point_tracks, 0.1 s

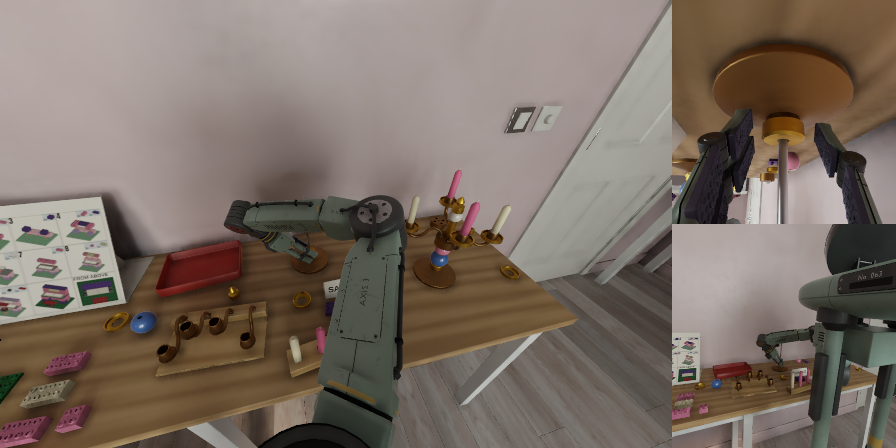R -99 87 745, 58 42 70, -47 -53 71, 54. Base. Camera 563, 0 -80 -59
0: (277.8, 235.4, 0.661)
1: (309.4, 256.4, 0.718)
2: (301.1, 242.7, 0.771)
base: (0.000, 0.000, 0.000)

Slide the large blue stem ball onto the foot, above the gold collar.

0: (263.4, 232.5, 0.633)
1: (297.4, 255.0, 0.690)
2: (289.8, 240.8, 0.743)
